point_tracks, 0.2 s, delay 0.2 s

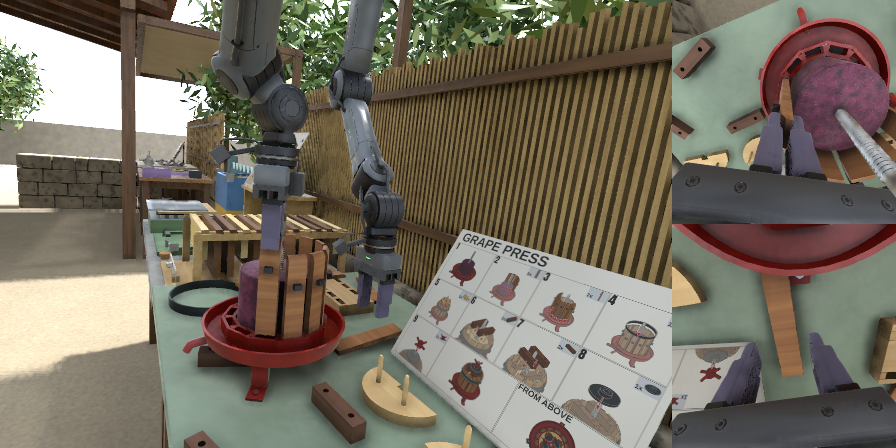R 78 174 815, -9 98 17, -54 -19 82, 53. L -105 27 628, -9 98 18, 4 -17 98, 11. Base. Camera 396, 9 -98 -18
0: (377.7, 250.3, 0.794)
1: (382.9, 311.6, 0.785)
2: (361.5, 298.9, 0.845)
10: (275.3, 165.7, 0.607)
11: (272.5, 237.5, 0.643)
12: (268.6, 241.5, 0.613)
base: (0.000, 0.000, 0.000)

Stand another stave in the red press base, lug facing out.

0: (377.7, 250.2, 0.795)
1: (382.8, 311.5, 0.785)
2: (361.4, 298.9, 0.845)
10: (275.3, 169.9, 0.609)
11: (272.1, 242.0, 0.640)
12: (269.7, 244.7, 0.620)
